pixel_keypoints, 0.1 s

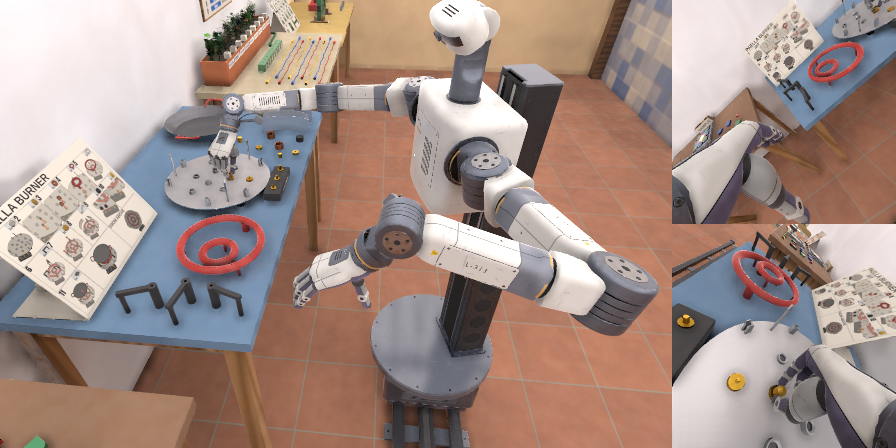R -359 -172 1445, 1 78 63, -36 59 -73, 6, tips 15 32 124, 16 62 126, 6 45 69, -10 41 62, -22 40 56. L -3 135 784, 0 78 63, 98 12 -16, 96, tips 15 12 123, 21 -106 124, 4 -106 125, -13 -107 122, -28 -104 102. Base. Camera 819, -1 -78 -63

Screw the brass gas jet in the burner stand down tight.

R388375500397419503391426498t495499499i504502500m500500499r500500500l500500500 L497536500 B500500500
